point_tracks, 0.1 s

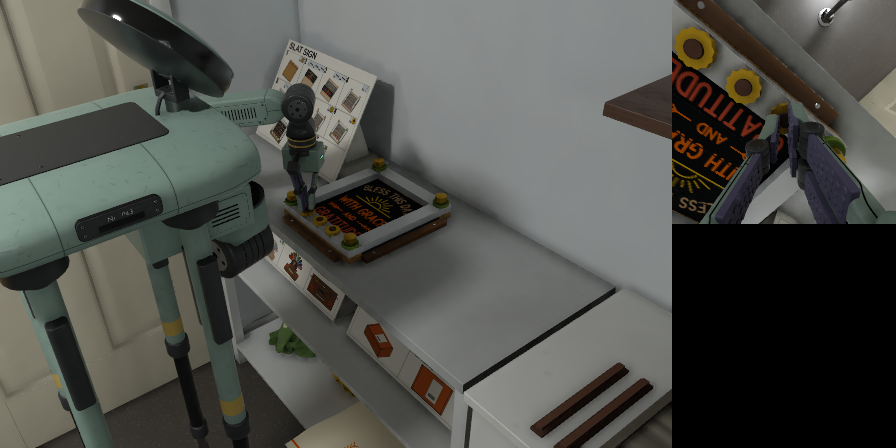R -68 -53 1507, 5 84 54, -97 -10 24, 8. Base. Camera 848, -5 -83 -55
0: (302.4, 154.7, 1.442)
1: (311.9, 200.9, 1.504)
2: (300.6, 199.9, 1.511)
base: (0.000, 0.000, 0.000)

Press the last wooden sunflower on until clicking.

0: (302.4, 155.1, 1.442)
1: (312.2, 201.3, 1.504)
2: (300.4, 200.2, 1.511)
